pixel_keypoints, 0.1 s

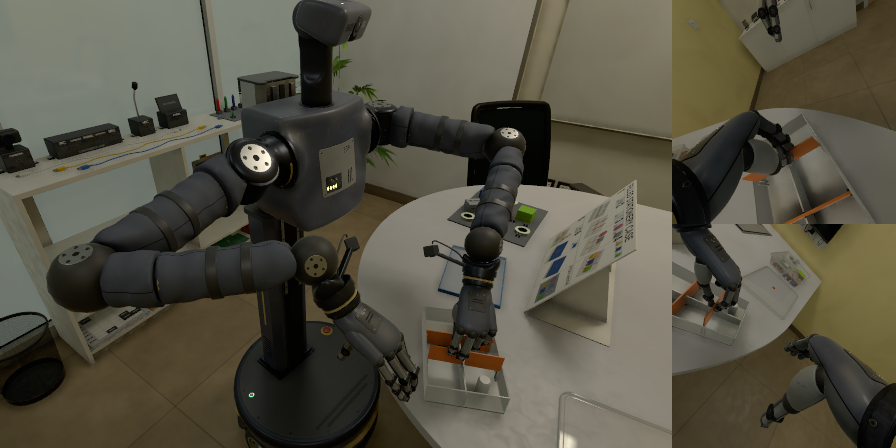R 64 237 633, -2 86 52, 90 24 -36, 96, tips 15 -12 123, 21 106 124, 4 106 125, -13 107 122, -28 104 102. L 246 256 791, -10 86 50, 20 -48 86, 0, tips 15 -40 125, 23 -54 125, 6 -54 125, -10 -43 56, -22 -42 51. Base. Camera 705, 2 -85 -52

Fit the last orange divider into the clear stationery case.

R543633500 L632622505t502488496i499506498m499505497r500501500l500500500 B500500500
